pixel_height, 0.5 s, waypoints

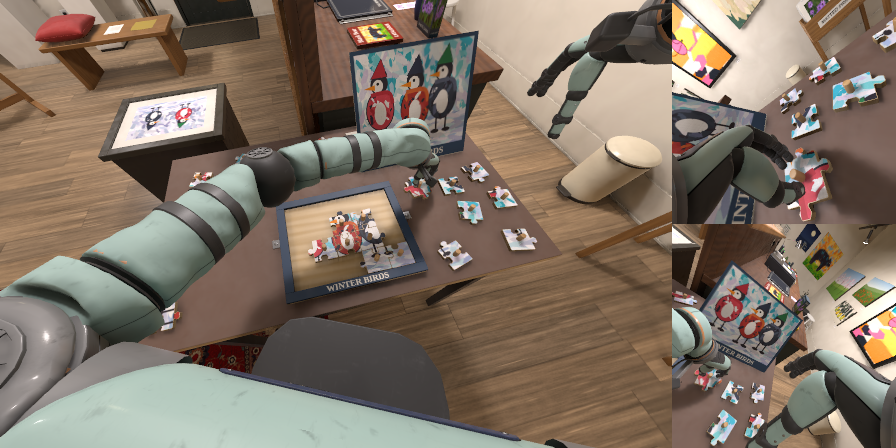R 299 214 310, 0 100 0, 18 0 98, 81, tips 13 -10 103, 18 89 104, 3 90 105. L 216 491 416, 0 100 0, -77 0 -64, 26, tips 13 -20 104, 20 -59 105, 6 -59 106. Camera 529, -4 87 50, 100 4 0

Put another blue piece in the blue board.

R545108315500500500500 L419183023500500500499t500500500i500500500
